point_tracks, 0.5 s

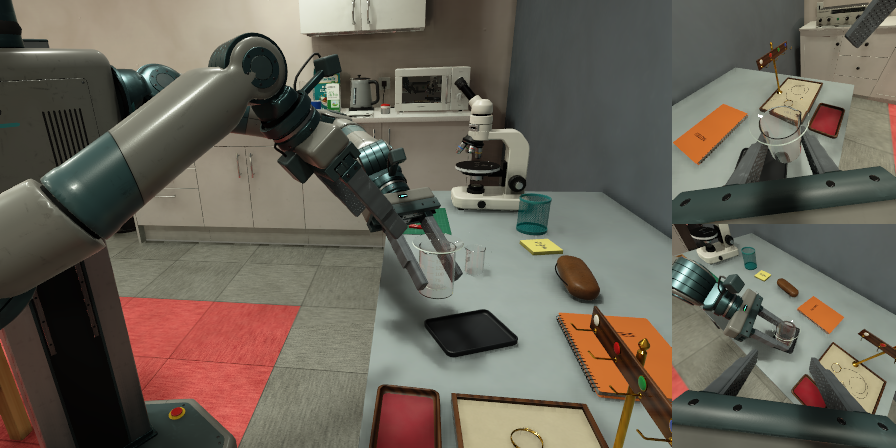R 55 -12 608, 59 61 53, 45 30 -84, 95. L 166 85 697, 35 79 -50, -91 17 -37, 56. Camera 466, -4 -94 -35
0: (322.7, 156.8, 0.544)
1: (354.2, 204.3, 0.656)
2: (397.1, 227.0, 0.560)
10: (404.8, 217.4, 0.756)
11: (416.8, 280.5, 0.683)
12: (455.4, 270.3, 0.711)

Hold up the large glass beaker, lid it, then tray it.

0: (322.7, 156.9, 0.544)
1: (354.3, 204.4, 0.656)
2: (397.1, 227.1, 0.559)
10: (432.3, 228.6, 0.786)
11: (450.8, 289.6, 0.714)
12: (482.6, 279.4, 0.742)
